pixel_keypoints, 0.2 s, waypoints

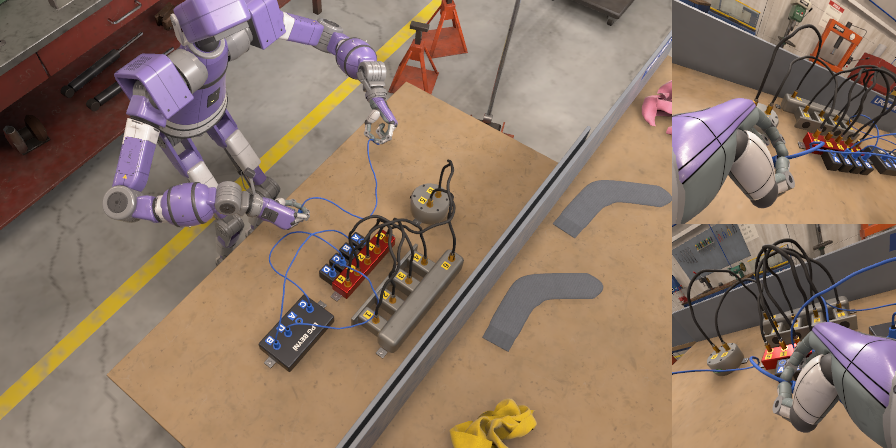R -89 -43 1816, 61 -14 78, 67 61 -42, 0, tips 18 38 106, 20 53 108, 7 45 63, -10 43 56. L 111 -240 1936, -43 90 6, -85 -42 30, 0, tips 17 -39 105, 20 -54 108, 6 -45 63, -10 -43 56. Base. Camera 1639, -3 -55 -84

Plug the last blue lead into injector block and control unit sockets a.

R426505489454486488459493488t501511494i502490494m500501500r500501500 L550333498527383496536388494t502490495i501510494m500500501r500500500 B500500500
